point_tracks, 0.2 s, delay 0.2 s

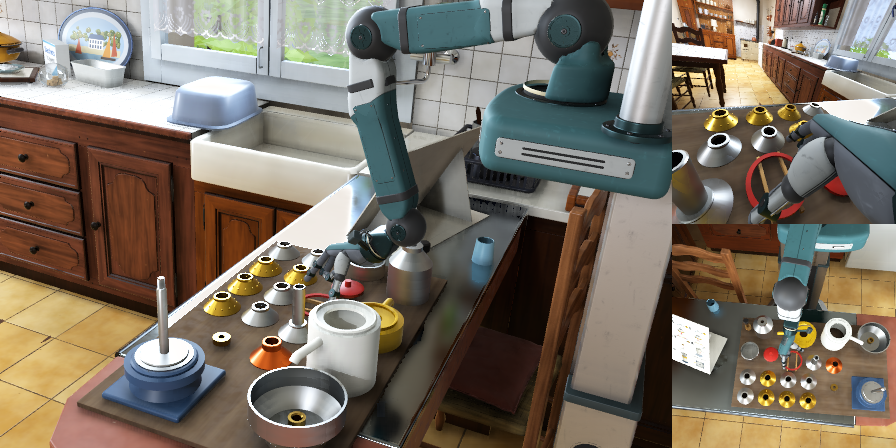R -33 133 1446, -51 85 12, -43 -37 82, 72, tips 15 -12 123, 16 105 124, 6 44 74. Camera 750, 6 -92 -39
0: (349.1, 238.4, 1.432)
1: (328.3, 298.6, 1.408)
2: (310.0, 278.4, 1.484)
3: (0.015, -0.012, 0.123)
4: (0.016, 0.105, 0.124)
5: (0.006, 0.044, 0.074)

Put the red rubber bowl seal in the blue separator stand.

0: (349.5, 241.4, 1.435)
1: (328.8, 301.5, 1.412)
2: (310.5, 281.1, 1.488)
4: (0.016, 0.106, 0.124)
